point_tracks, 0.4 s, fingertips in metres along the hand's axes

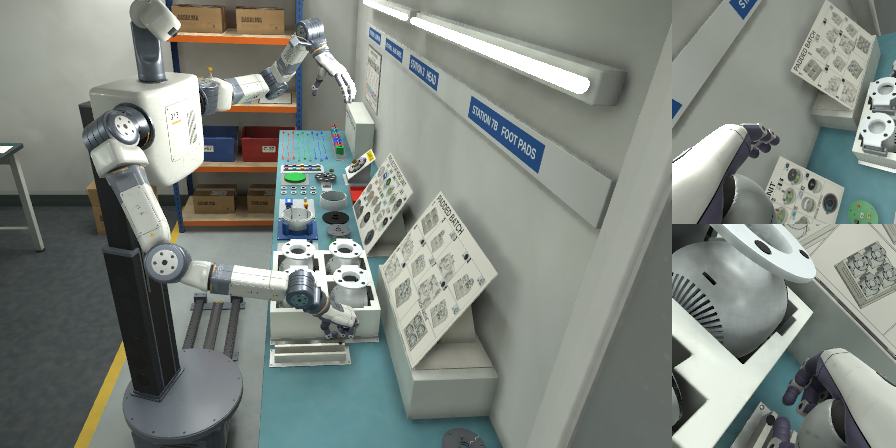R 13 310 1291, 2 88 48, 96 -14 22, 5, tips 17 33 106, 18 61 107, 6 44 74, -10 41 66, -22 39 59. L -18 -416 1550, -4 88 46, -81 -30 51, 96, tips 15 21 118, 21 -114 119, 4 -115 121, -13 -115 117, -28 -113 96. Base. Camera 929, 4 -88 -47
0: (339.1, 301.2, 1.233)
1: (335.3, 336.9, 1.289)
2: (344.0, 335.2, 1.294)
3 thumb: (0.017, 0.033, 0.106)
4 index: (0.018, 0.061, 0.107)
5 middle: (0.006, 0.044, 0.074)
6 ring: (-0.010, 0.041, 0.066)
7 little: (-0.022, 0.039, 0.059)
10: (330.9, 58.3, 1.494)
11: (315.7, 93.6, 1.579)
12: (344.0, 99.5, 1.520)
13 thumb: (0.015, 0.021, 0.118)
14 index: (0.021, -0.114, 0.119)
15 middle: (0.004, -0.115, 0.121)
16 ring: (-0.013, -0.115, 0.117)
17 little: (-0.028, -0.113, 0.096)
base: (0.000, 0.000, 0.000)

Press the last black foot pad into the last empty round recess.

0: (338.8, 301.6, 1.234)
1: (335.2, 337.4, 1.289)
2: (343.9, 335.6, 1.295)
7 little: (-0.021, 0.039, 0.059)
10: (330.8, 58.2, 1.494)
11: (315.6, 93.6, 1.579)
12: (343.8, 99.5, 1.520)
14 index: (0.021, -0.115, 0.118)
15 middle: (0.004, -0.116, 0.120)
